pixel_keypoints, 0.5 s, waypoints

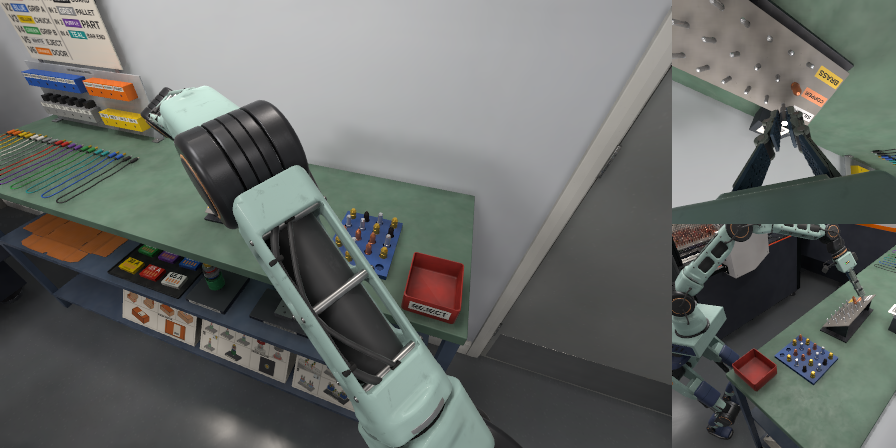R -270 -135 806, 6 19 98, -85 52 -5, 12. Base. Camera 562, 0 -75 -66

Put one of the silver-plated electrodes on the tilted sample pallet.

R380400525403424521397430522 B500500500
